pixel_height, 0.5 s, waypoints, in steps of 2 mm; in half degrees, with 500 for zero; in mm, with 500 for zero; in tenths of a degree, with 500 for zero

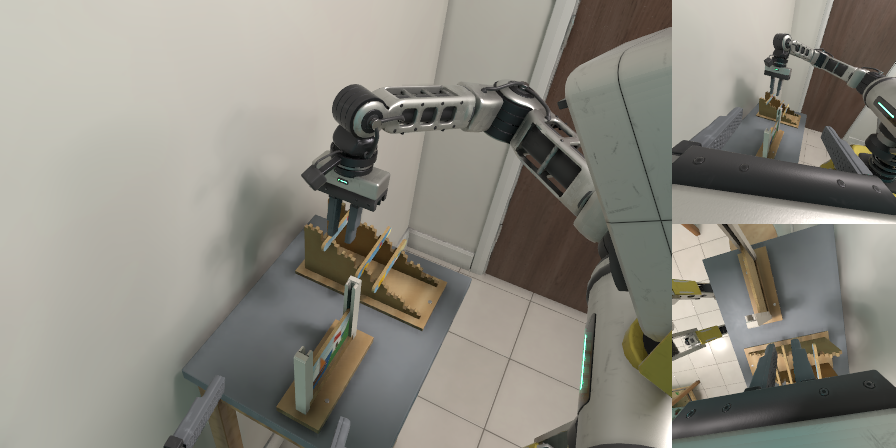R 29 611 608, -8 99 -15, -87 0 49, 21. L -39 461 224, 26 23 94, 96 8 -28, 110. Base. Camera 1685, 2 70 71, 100 -3 0

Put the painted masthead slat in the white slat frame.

R337207520478500512500 L275413612
